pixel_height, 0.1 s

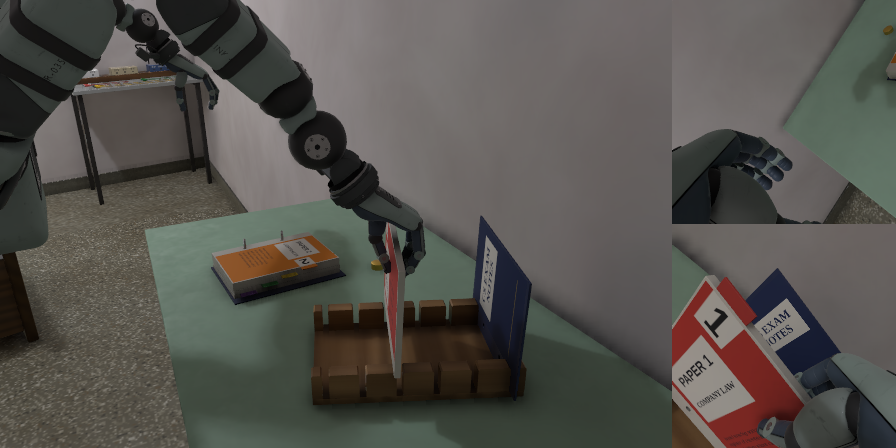R 67 331 668, -1 100 0, 100 1 3, 3, tips 13 31 104, 17 47 105, 3 47 105, -10 46 102. L -329 211 1285, -1 100 0, -98 -1 -21, 50, tips 13 -8 105, 18 -70 105, 3 -71 105, -10 -71 102. Base. Camera 488, -1 37 93, 100 4 0

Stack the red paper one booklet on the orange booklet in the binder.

R393226208500500500497t502517493i499491496m500496498r501496498 L196104278500500500501t500500500i500500500m500500500r500500500
